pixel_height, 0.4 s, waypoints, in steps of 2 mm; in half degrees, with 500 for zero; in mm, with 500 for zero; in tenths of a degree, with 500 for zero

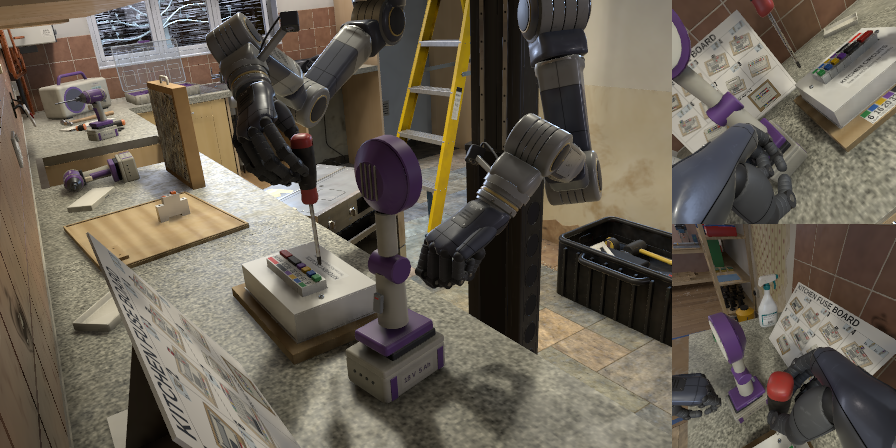R -68 208 757, 54 83 -13, -27 2 -96, 25, tips 16 27 125, 21 68 125, 4 67 125, -13 63 122, -28 65 109. L 122 403 714, -9 99 4, 93 7 36, 0, tips 18 -37 106, 19 -57 108, 6 -43 74, -10 -40 66, -21 -39 59. Base. Camera 1402, -4 37 93, 99 10 0

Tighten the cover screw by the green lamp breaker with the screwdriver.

R303172591500500500485t502528490i500480493m500492497l500501500 L447288500i500500500m500500500r500500500l500500499 B500500500
